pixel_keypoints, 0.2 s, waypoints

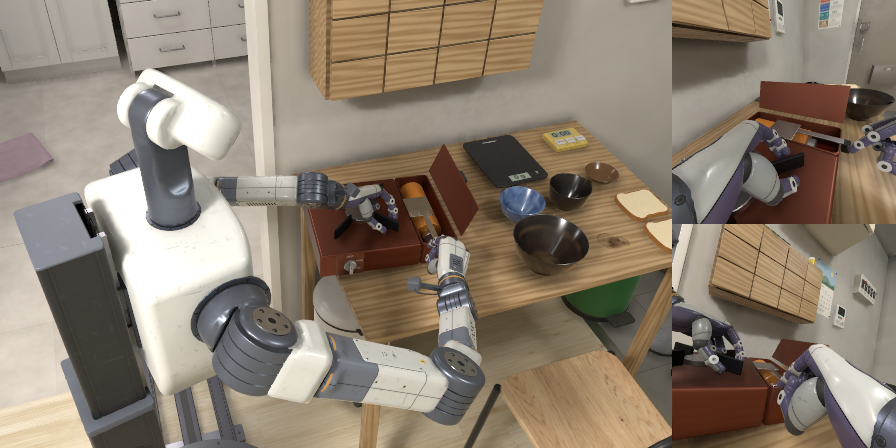R 219 58 1587, -28 -9 95, 36 -93 2, 0, tips 21 44 81, 16 56 126, 6 43 74, -10 40 66, -22 39 60. L 122 -6 1643, 56 73 41, -55 69 -47, 32, tips 17 -23 124, 21 -69 126, 7 -72 125, -10 -41 58, -22 -41 53. Base. Camera 1177, 2 -75 -67

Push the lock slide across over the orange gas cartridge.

R614525446589522450592509450t501500500i501490497m500500501r500500500l499500501 L525409475543485471561450480t499515500i503484500m499486500r500501507l500501504
